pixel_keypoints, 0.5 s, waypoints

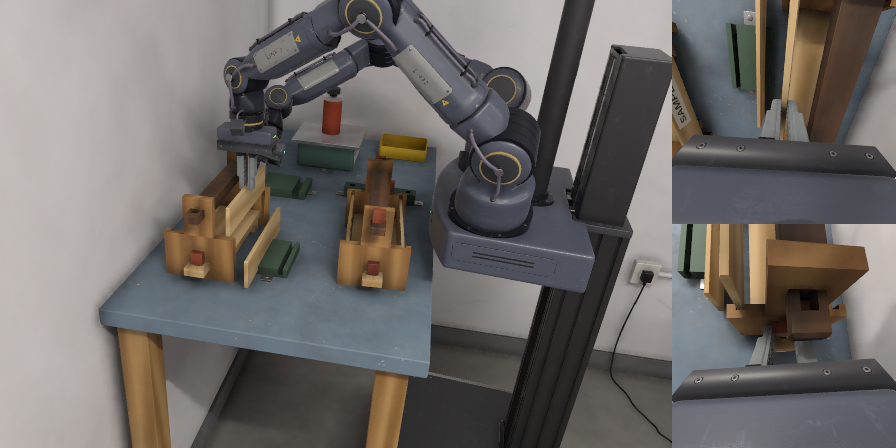R -211 -93 1384, -31 92 -22, -95 -32 2, 23. L -185 -85 1208, -6 90 43, -98 -13 12, 7. Base. Camera 647, 7 -89 -46

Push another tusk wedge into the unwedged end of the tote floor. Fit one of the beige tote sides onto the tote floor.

R428375501416444500408441500 L411372507407453508415454509 B500500500
